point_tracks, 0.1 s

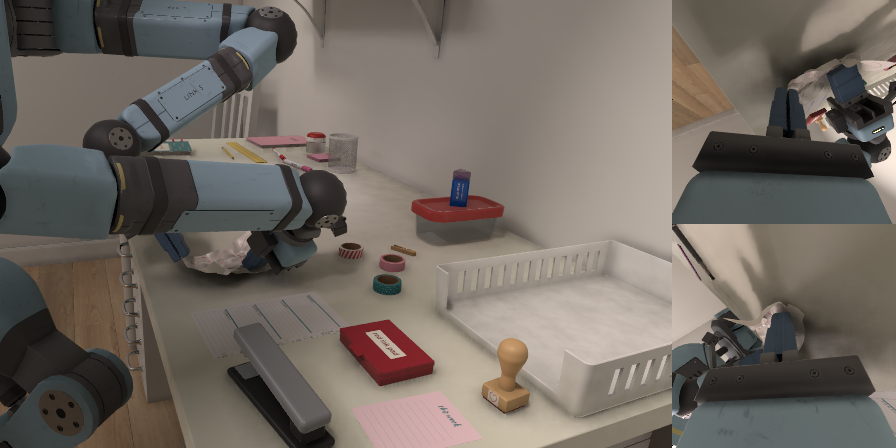R -122 56 839, -57 52 64, 51 83 -22, 0. L -231 39 800, 49 85 17, 85 -51 12, 2. Camera 341, 6 -95 -32
0: (296.5, 218.5, 0.762)
1: (252.7, 253.6, 0.841)
2: (258.9, 264.6, 0.837)
10: (132.3, 178.5, 0.780)
11: (184.2, 245.6, 0.801)
12: (171.2, 253.3, 0.799)

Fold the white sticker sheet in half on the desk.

0: (296.4, 220.9, 0.762)
1: (252.9, 256.0, 0.842)
2: (259.2, 267.1, 0.837)
10: (143.9, 170.5, 0.794)
11: (187.1, 241.5, 0.805)
12: (174.3, 247.5, 0.800)
